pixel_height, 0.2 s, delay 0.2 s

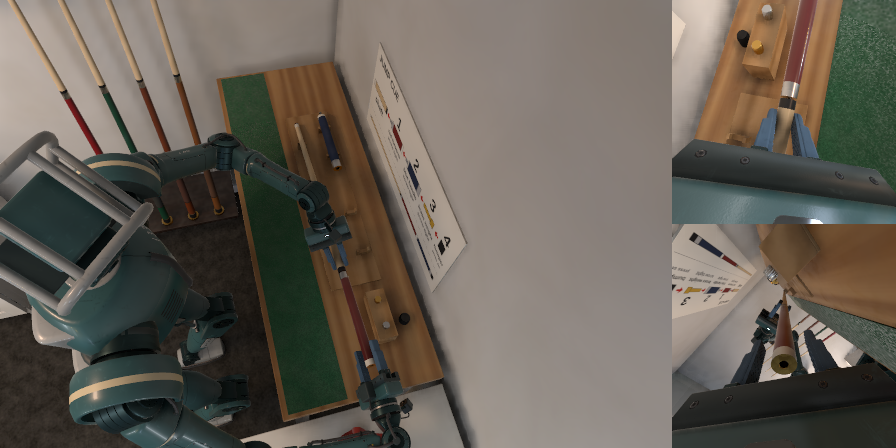R 133 1112 250, -25 11 96, -45 87 -21, 55. L 70 1136 486, 35 81 -47, -93 24 -28, 21. Base. Camera 1217, 5 88 47, 100 -5 0

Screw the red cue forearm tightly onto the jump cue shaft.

R366350105528488393500 L338261082500500500479 B500500500
